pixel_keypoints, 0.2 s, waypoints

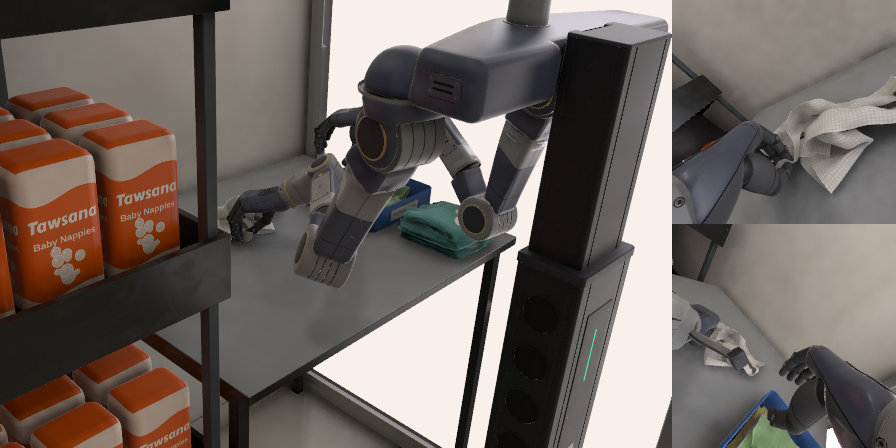R -7 -158 1713, -34 79 51, -88 -46 13, 49, tips 15 15 124, 21 78 126, 4 79 126, -13 79 122, -27 82 110. L -194 19 1642, -36 82 45, 92 38 5, 0, tips 16 -45 120, 21 -58 124, 4 -58 124, -13 -57 122, -28 -59 110. Base. Camera 1560, 6 -90 -44

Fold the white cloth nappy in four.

R515326500t500500500i500500500r500499500l500499500 L427442500t500494498i499507498m500502500r500501500l500501500 B500500500
